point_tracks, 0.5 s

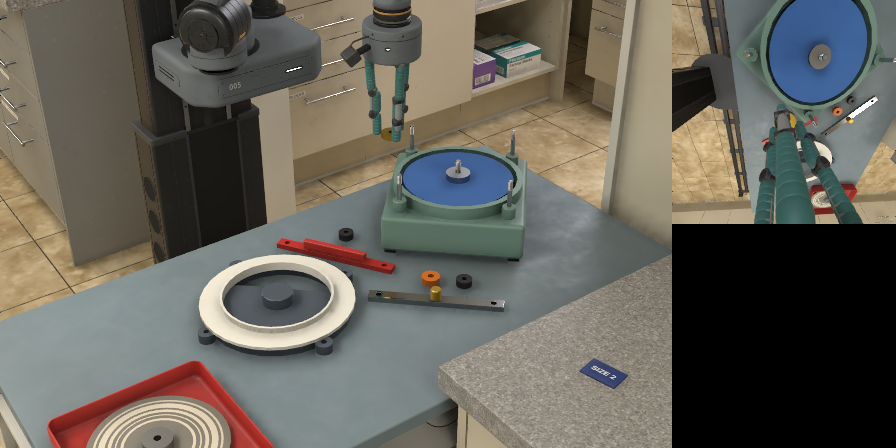R 97 -171 1771, 2 84 54, 98 8 -17, 33. Base. Camera 993, -3 -85 -53
0: (390.6, 63.6, 1.706)
1: (375.1, 125.6, 1.775)
2: (404.9, 127.6, 1.766)
base: (0.000, 0.000, 0.000)

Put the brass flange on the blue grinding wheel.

0: (454.0, 70.5, 1.711)
1: (437.9, 132.4, 1.779)
2: (465.4, 134.0, 1.770)
